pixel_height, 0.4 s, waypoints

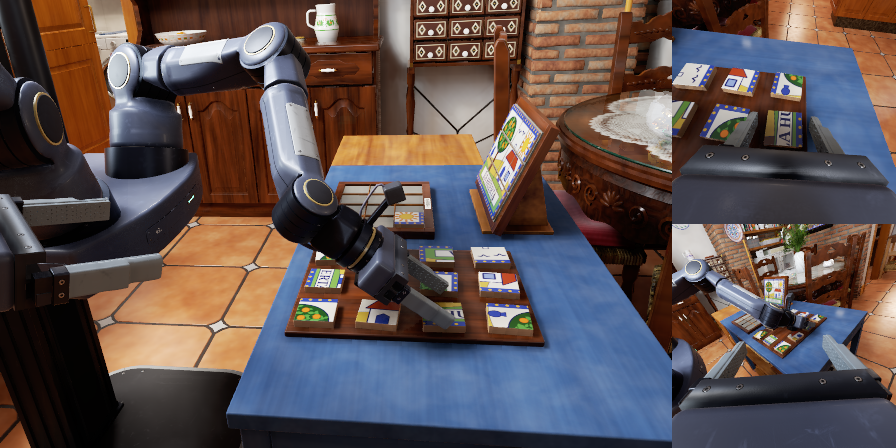R -204 194 418, 72 23 65, 64 14 -76, 110. L 124 394 599, 79 60 -8, -10 0 -99, 74. Base. Camera 435, -2 41 91, 100 5 0

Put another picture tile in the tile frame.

R118234242500500500500 L439305034 B500500500
